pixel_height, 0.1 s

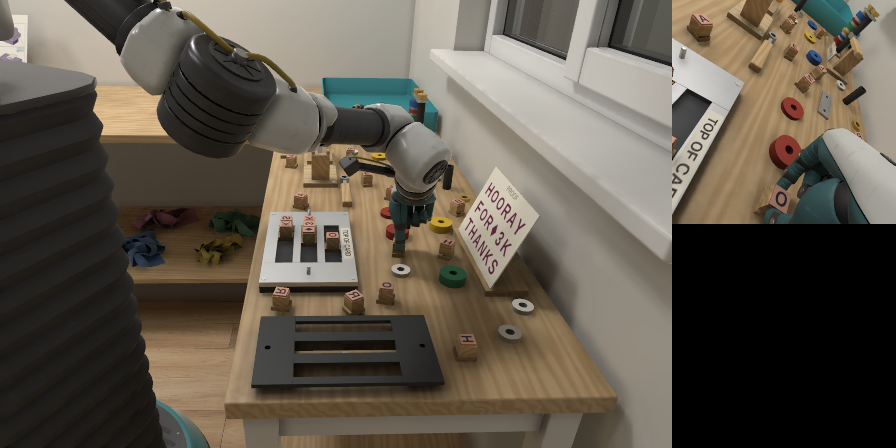R 123 443 788, 0 100 0, 13 0 99, 8, tips 15 30 124, 15 63 125, 7 43 73, -10 41 65, -21 39 59. Base. Camera 473, 1 46 89, 100 -2 0

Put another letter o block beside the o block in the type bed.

R399239031500500500492t501515495i502486495m500500498r500500498l501500498 B500500500
